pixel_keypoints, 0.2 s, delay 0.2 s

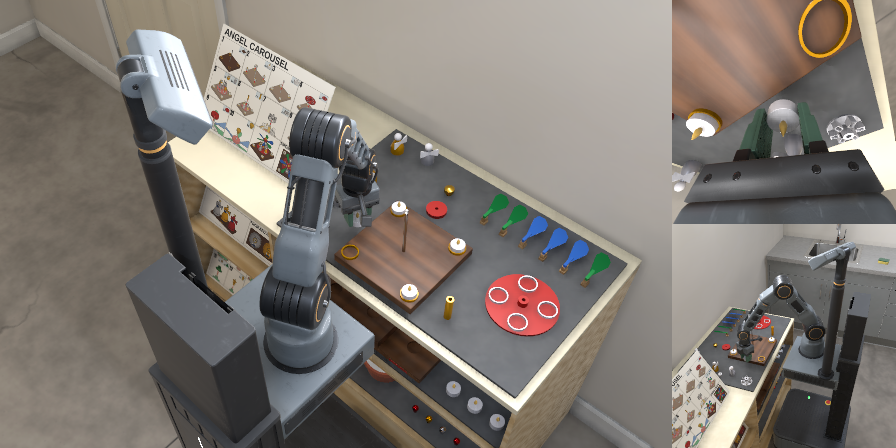R 52 -20 1793, 2 65 76, -93 29 -22, 34. Base. Camera 1421, -2 -65 -76

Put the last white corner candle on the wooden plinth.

R513471467522518468504526469 B500500500
